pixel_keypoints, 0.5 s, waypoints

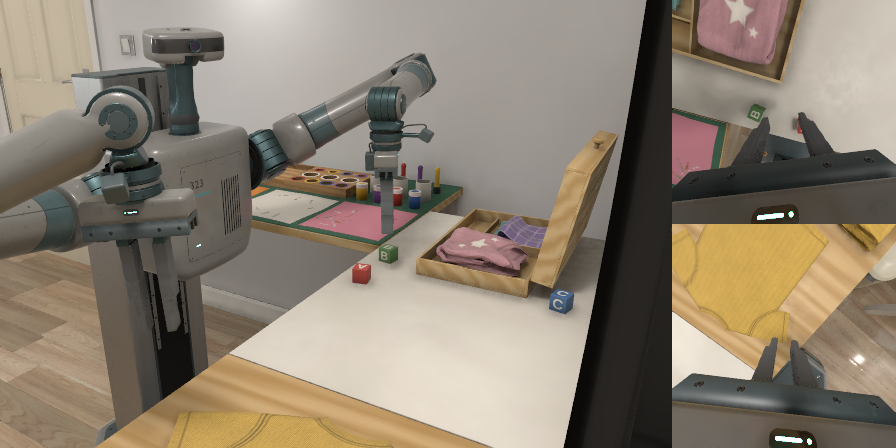R -227 123 756, 8 95 30, -100 7 5, 24. L 113 -1 1288, 4 95 32, -11 32 -94, 54. Base. Camera 549, -1 -94 -33

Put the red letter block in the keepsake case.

R306511499340641499307644499 L526446475521537476531517479
